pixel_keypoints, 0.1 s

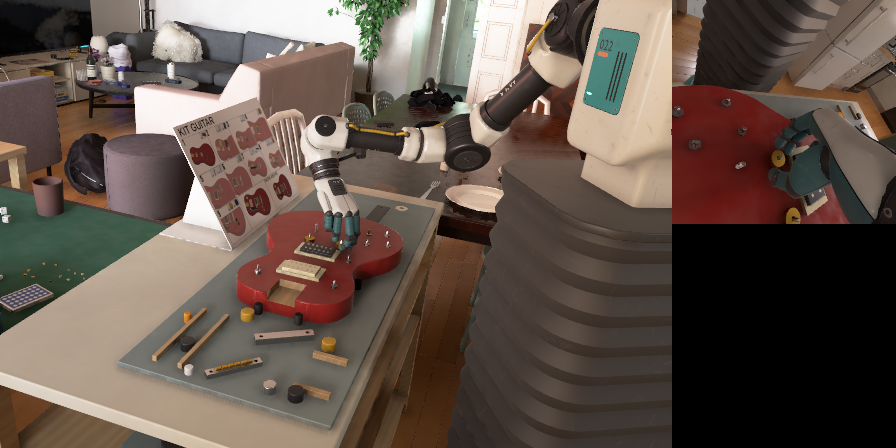R 11 36 1266, -9 91 40, 51 38 -77, 27, tips 15 26 124, 24 68 125, 6 67 125, -10 41 66, -21 39 60. Base. Camera 604, 9 -91 -40

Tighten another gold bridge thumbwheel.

R509447500499518498508529502t500501500i500498500m500500501l500500500 B500500500
